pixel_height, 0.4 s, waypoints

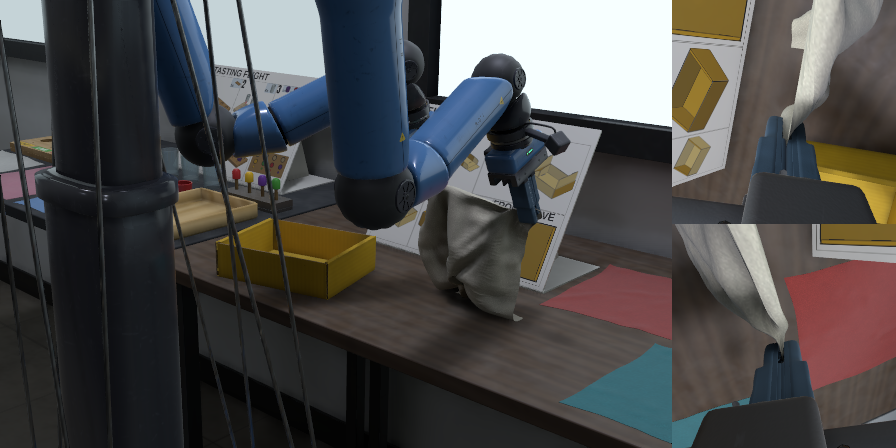R 302 381 1327, 30 94 15, 61 -31 73, 2. L 147 374 1458, 21 95 23, -62 31 -72, 4. Base. Camera 553, 0 29 96, 100 -1 0

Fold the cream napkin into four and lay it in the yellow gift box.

R512249125500500498498 L403219131500500499497 B500500500
